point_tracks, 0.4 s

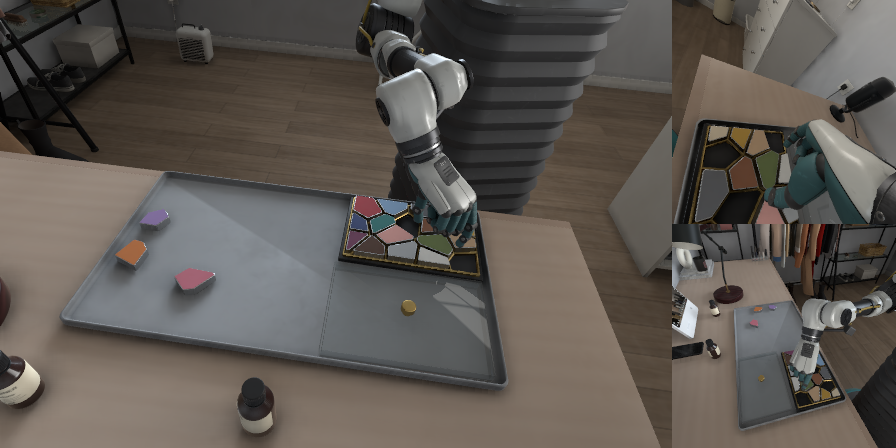R 175 7 691, -6 71 70, 74 50 -45, 45, tips 15 6 125, 15 88 125, 6 43 74, -10 41 66, -21 39 60. Base. Camera 544, 5 -71 -70
0: (457.6, 170.1, 0.608)
1: (422.6, 217.8, 0.706)
2: (455.3, 237.0, 0.677)
3: (0.015, 0.006, 0.125)
4: (0.015, 0.088, 0.125)
5: (0.006, 0.043, 0.074)
6: (-0.010, 0.041, 0.066)
7: (-0.021, 0.039, 0.060)
base: (0.000, 0.000, 0.000)

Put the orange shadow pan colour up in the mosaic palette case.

0: (459.0, 166.6, 0.602)
1: (423.3, 214.9, 0.701)
2: (456.5, 234.4, 0.672)
5: (0.006, 0.043, 0.073)
